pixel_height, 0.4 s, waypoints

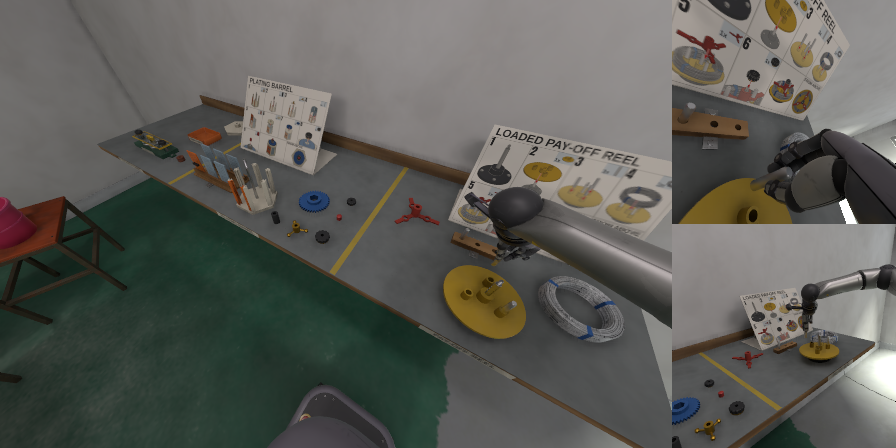R 380 426 289, 0 100 1, 99 0 17, 3, tips 12 31 104, 20 48 106, 5 45 105, -8 35 48. Base. Head 32 48. Camera 549, 0 74 67, 100 0 0

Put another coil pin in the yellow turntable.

R503268115499518500497t502511496i498491497m500497499r500501499 B500500500
